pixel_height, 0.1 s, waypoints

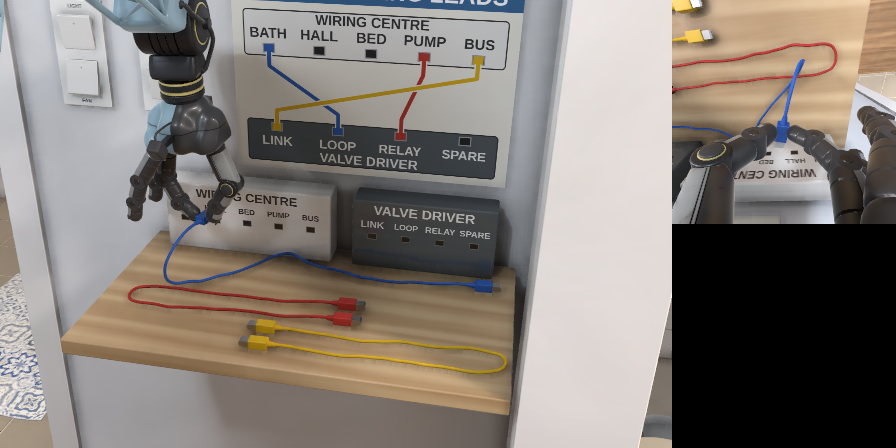R -196 508 1086, 6 99 9, -94 2 34, 11, tips 0 -20 176, 30 95 176, 0 14 178, -30 96 176. Camera 626, 0 44 90, 100 -1 0

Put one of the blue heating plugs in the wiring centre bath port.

R171213090500465499489t500510496i500501500m500486494r500500500
